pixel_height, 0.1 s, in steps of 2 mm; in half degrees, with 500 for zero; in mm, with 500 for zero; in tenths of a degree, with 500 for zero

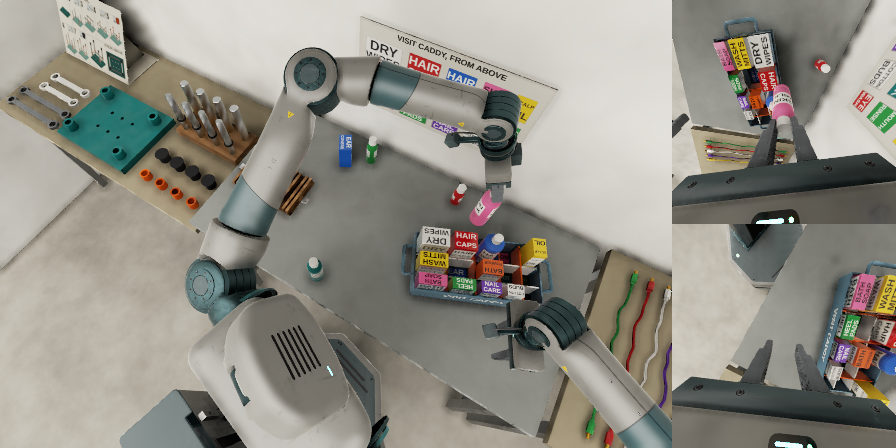R 345 888 111, 0 100 0, 14 0 99, 42. L 358 758 441, 33 94 -5, 14 0 99, 25. Base. Camera 1890, -3 90 43, 100 3 0

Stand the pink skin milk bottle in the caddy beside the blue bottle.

R497344501500500500500 L527199571500500499497 B500500500
